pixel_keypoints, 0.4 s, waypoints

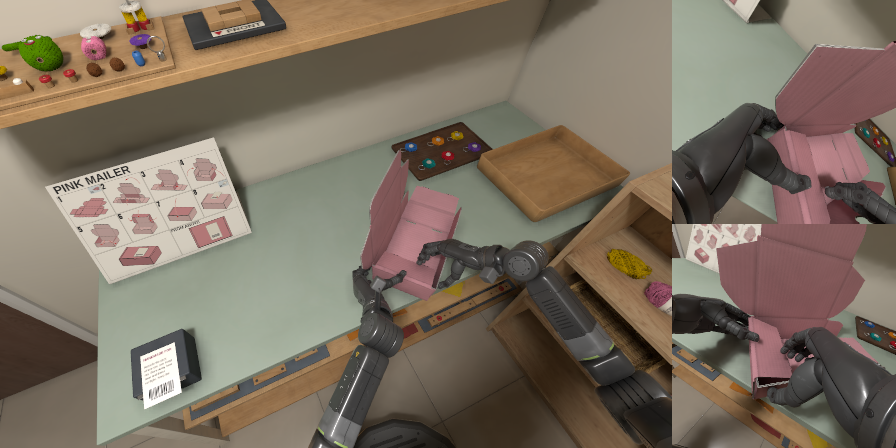R 245 123 827, -40 63 67, -55 -75 38, 60, tips 15 9 124, 21 84 126, 4 84 125, -12 85 122, -27 85 110. L 122 122 849, 60 -35 72, 80 19 -57, 85, tips 24 10 122, 19 -84 126, 4 -95 125, -12 -100 122, -28 -82 109. Base. Camera 1640, -4 -59 -80

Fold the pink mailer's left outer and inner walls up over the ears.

R617526513599587507580555508t500501500i500500500m500500500r500500500l498503499 L520603504560576509530562499t492497500i498505499m500499500r500500500l500501500 B500500500
